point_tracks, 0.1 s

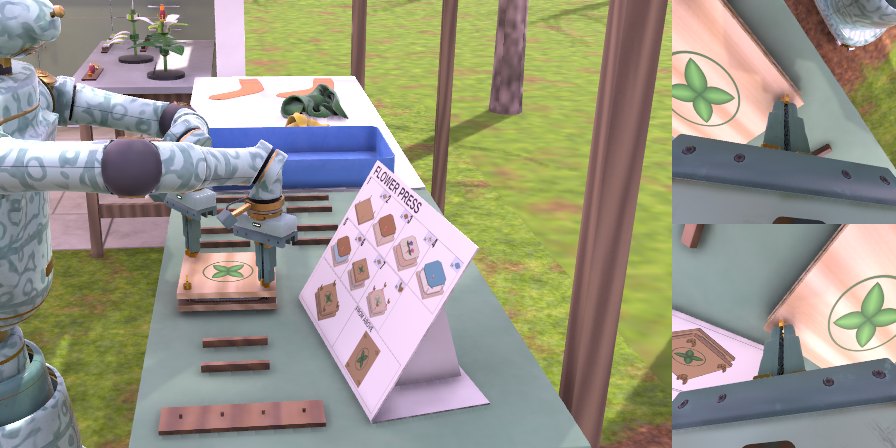R -128 93 1580, -1 93 37, -84 -21 51, 3. L -283 41 1700, -1 93 37, -68 -28 68, 3. Base. Camera 735, 2 -93 -37
0: (263.8, 212.7, 1.536)
1: (270.4, 275.3, 1.574)
2: (260.4, 272.4, 1.585)
10: (188.6, 186.5, 1.656)
11: (188.5, 242.1, 1.708)
12: (195.0, 245.6, 1.693)
base: (0.000, 0.000, 0.000)

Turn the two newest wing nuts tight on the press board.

0: (263.6, 212.6, 1.535)
1: (269.7, 275.2, 1.573)
2: (261.8, 272.3, 1.585)
10: (188.5, 186.9, 1.655)
11: (188.9, 242.4, 1.708)
12: (193.7, 245.8, 1.693)
